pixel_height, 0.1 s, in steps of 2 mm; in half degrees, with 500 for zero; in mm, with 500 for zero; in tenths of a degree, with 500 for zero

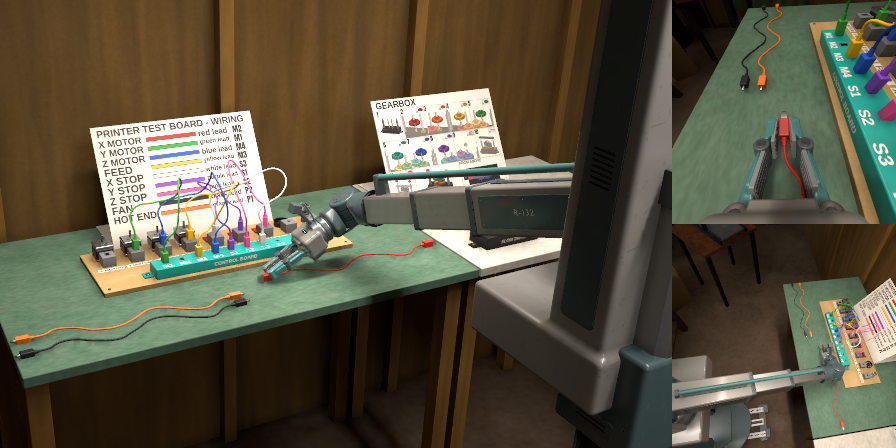R -108 865 1723, -74 50 -45, -52 1 85, 13. Base. Camera 1691, 2 40 92, 100 -4 0

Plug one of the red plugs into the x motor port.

R264261425510497486487 B500500500
